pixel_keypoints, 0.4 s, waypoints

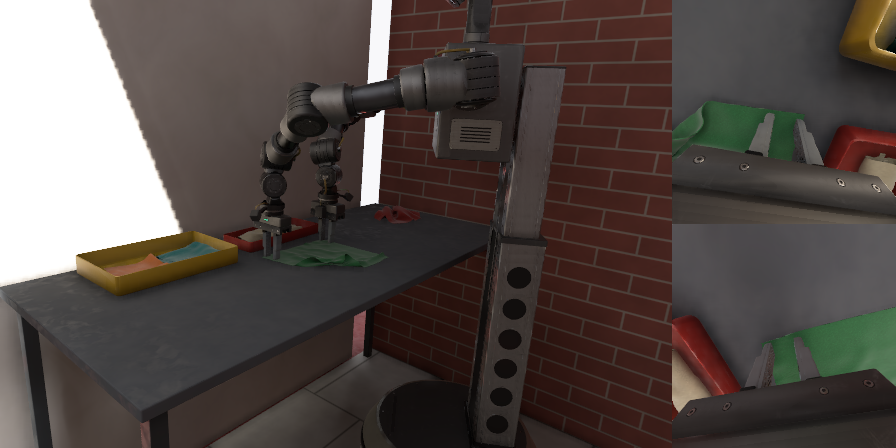R -32 46 1557, -5 97 25, 76 20 -61, 29. L -188 87 1375, -5 97 25, -78 -20 60, 28. Base. Camera 448, 4 -97 -25

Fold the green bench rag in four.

R491469500485519499494523503 L436485501 B500500500
